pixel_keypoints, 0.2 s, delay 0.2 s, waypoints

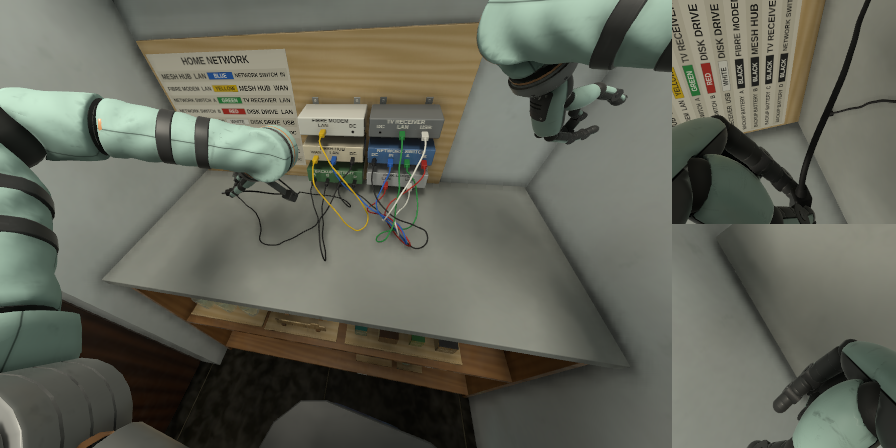R 372 -152 314, 100 -5 6, -1 68 73, 16, tips 13 20 105, 13 59 106, 6 37 62. L -230 -77 507, -68 57 46, 15 73 -67, 1, tips 13 -28 104, 14 -48 106, 6 -37 54. Base. Head 18 37. Camera 502, -6 -67 -74

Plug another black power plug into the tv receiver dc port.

R683340500776315495751358505t500500500i500500500m500500500 L453391349423441428426435419t501490497i501510496m500499498 B500500500 E499500
